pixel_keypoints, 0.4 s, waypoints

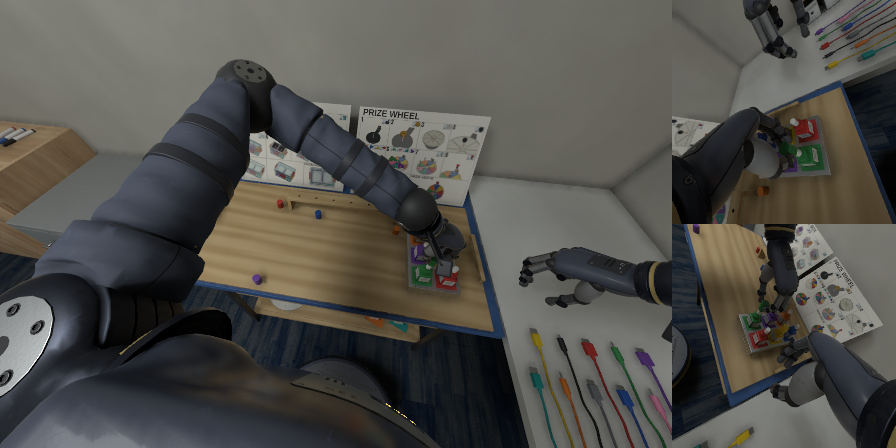R 405 130 444, 0 61 79, -52 -67 52, 32, tips 15 23 125, 24 71 126, 7 70 125, -10 41 66, -22 39 59. L 237 85 542, 0 58 82, -98 14 -10, 14, tips 15 -33 124, 23 -61 124, 5 -62 125, -10 -42 56, -22 -42 51. Base. Head 23 53. Camera 625, 0 -61 -79

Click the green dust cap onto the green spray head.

R757553500713611503690583496t499500500r500500499l500500500 L615520534590557530597556528t500482494i500507498m500511495r500501501l501501500 B500500500
